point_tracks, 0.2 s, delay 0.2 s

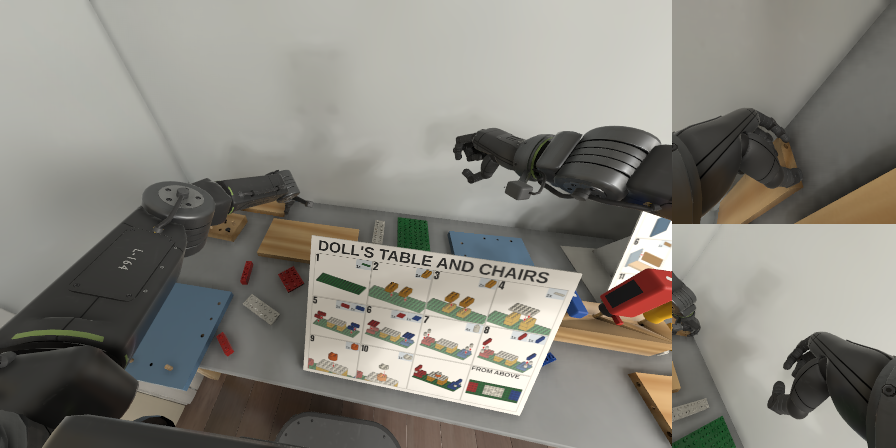R 241 -112 471, -19 25 95, -34 -93 18, 11, tips 15 23 90, 14 56 92, 5 37 62, -8 34 56, -18 33 50. L -163 -59 831, -27 62 74, -10 75 -66, 20, tips 12 -14 105, 18 -64 105, 5 -29 64, -8 -28 57, -17 -29 51. Base. Camera 1344, 0 -68 -73
0: (514.3, 126.5, 0.357)
1: (462.6, 172.4, 0.468)
2: (455.8, 158.4, 0.473)
3: (0.015, 0.023, 0.090)
4: (0.014, 0.056, 0.092)
5: (0.005, 0.037, 0.062)
6: (-0.008, 0.034, 0.056)
7: (-0.018, 0.033, 0.050)
10: (292.3, 179.6, 0.742)
11: (286.1, 209.9, 0.818)
12: (288.7, 201.8, 0.844)
13: (0.012, -0.014, 0.105)
14: (0.018, -0.064, 0.105)
15: (0.005, -0.029, 0.064)
16: (-0.008, -0.028, 0.057)
17: (-0.017, -0.029, 0.051)
base: (0.000, 0.000, 0.000)

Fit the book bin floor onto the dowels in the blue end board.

0: (514.2, 126.5, 0.357)
1: (462.5, 172.5, 0.468)
2: (455.7, 158.3, 0.474)
3: (0.015, 0.023, 0.091)
5: (0.005, 0.037, 0.063)
6: (-0.009, 0.034, 0.055)
10: (281.7, 178.3, 0.746)
11: (276.5, 208.6, 0.822)
12: (279.3, 200.5, 0.848)
13: (0.013, -0.014, 0.105)
14: (0.018, -0.065, 0.105)
17: (-0.016, -0.029, 0.051)
